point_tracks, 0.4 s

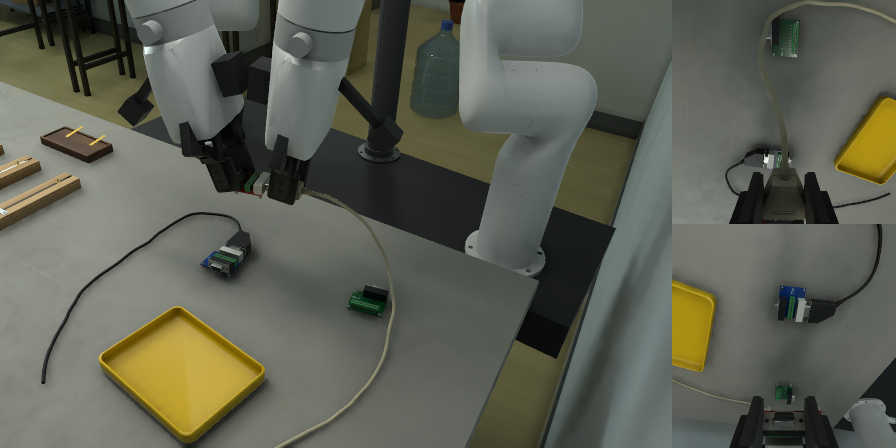R -122 -69 652, 26 84 49, 28 -54 79, 30. L -52 -56 637, -19 78 60, -27 55 -79, 30. Camera 1297, 5 -81 -58
0: (189.1, 61.4, 0.594)
1: (219.5, 173.0, 0.633)
2: (237.7, 153.2, 0.672)
10: (306.4, 73.4, 0.565)
11: (281.2, 183.8, 0.617)
12: (296.0, 162.7, 0.657)

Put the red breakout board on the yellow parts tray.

0: (187.4, 61.7, 0.594)
1: (223.4, 167.1, 0.645)
2: (230.8, 159.1, 0.661)
10: (307.3, 74.0, 0.564)
11: (279.0, 189.5, 0.609)
12: (300.2, 158.4, 0.665)
